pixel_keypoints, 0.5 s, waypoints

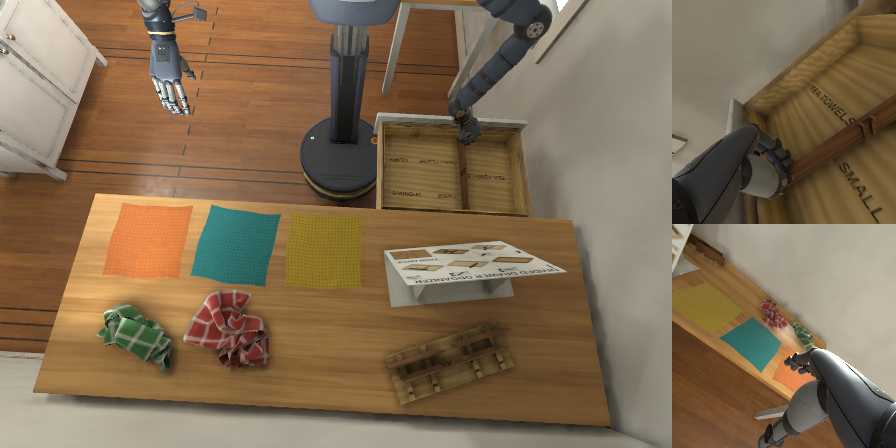R -408 -361 851, -1 31 95, -4 95 -31, 96, tips 15 -12 123, 21 106 124, 4 106 125, -13 107 122, -28 104 102. L 549 -351 1314, -1 31 95, -100 -6 0, 0, tips 15 -38 124, 23 -53 125, 5 -53 126, -13 -53 122, -27 -48 109. Base. Camera 1202, 1 -30 -95

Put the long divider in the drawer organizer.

R331252498357279498349331498t500500500 L639351498623375499631377499t500510500i502489500m501489499r500491500l499488500 B499500500
